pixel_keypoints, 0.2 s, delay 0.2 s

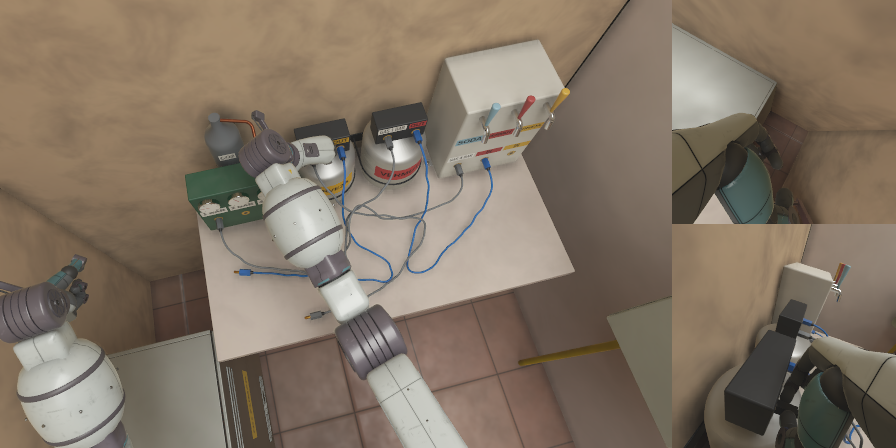R -56 -171 1169, -6 10 99, 97 -21 8, 3, tips 19 37 134, 27 67 138, 9 56 79. L -553 106 967, 4 -54 84, 36 -78 -52, 16, tips 24 -32 133, 25 -84 135, 9 -54 93. Base. Camera 1243, 0 -37 -93

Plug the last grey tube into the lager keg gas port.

R479386499476405499481403498t501502499i501497499m500500500 L215628502248562502247580502t500500500i500500500m500500500 B500500500
